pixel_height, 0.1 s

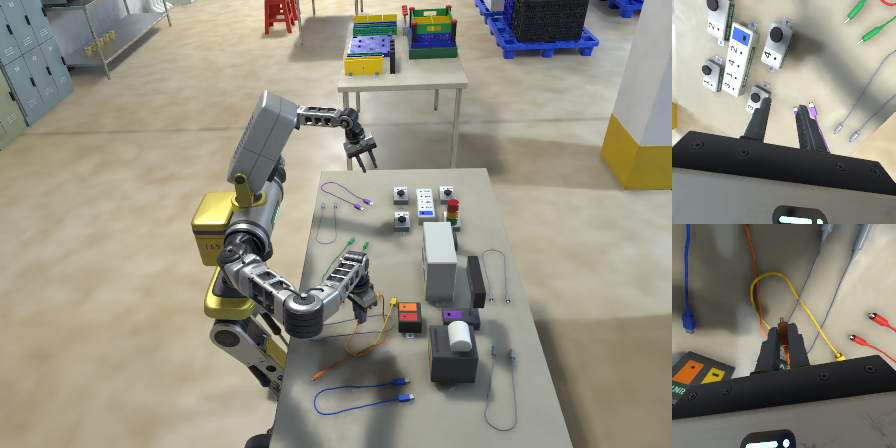R -3 1111 1013, 2 100 -2, -60 3 80, 12. L 60 969 1626, 33 94 -3, -94 33 -10, 34. Base. Camera 1208, -4 60 80, 100 7 0

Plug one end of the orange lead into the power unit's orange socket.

R373307106519500476488 L369166238 B500500500
